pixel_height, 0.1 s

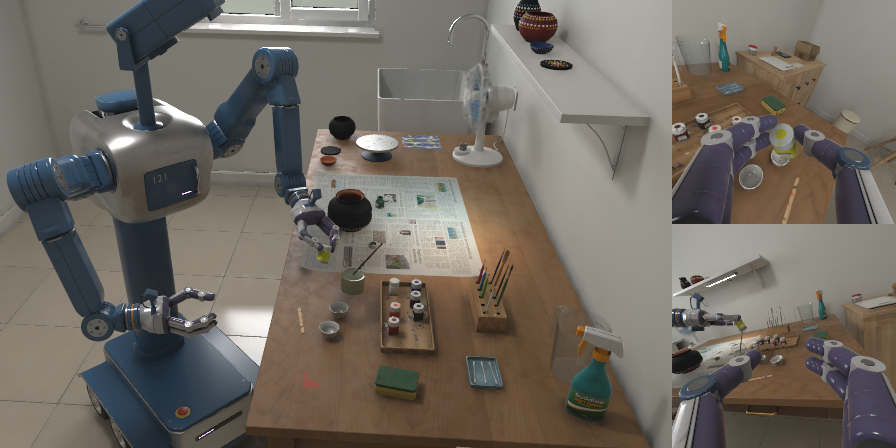R -275 847 1092, 98 -1 19, 19 22 -96, 48, tips 0 -33 145, 12 31 146, -12 31 146. L -15 812 1315, 43 33 -84, -84 -20 -51, 19, tips 0 18 146, 12 -15 145, -12 -20 147. Camera 1028, 1 50 87, 100 -1 0

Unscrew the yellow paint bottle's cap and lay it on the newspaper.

R230298184489500484500t500499500i500500500m500500500 L312248230501523493485t500495498i500500500m500508497
